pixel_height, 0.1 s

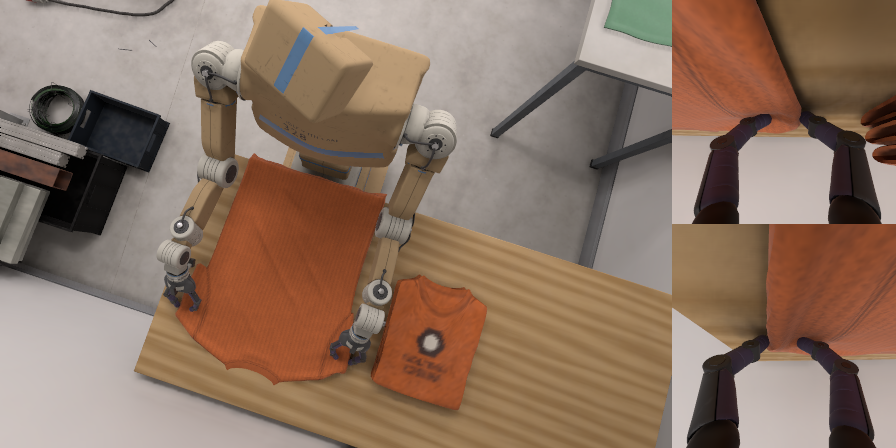R -473 1200 -139, -14 72 -68, 97 -5 -25, 32, tips 0 -25 147, 0 23 147. L 27 1200 -301, -28 72 -63, 93 5 -36, 32, tips 0 26 147, 0 -22 147. Base. Camera 1216, 0 99 10, 100 0 0

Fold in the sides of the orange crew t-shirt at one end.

R185305011501500499489t500506500i500495500 L342357011501500501488t500494499i500506500 B500500500
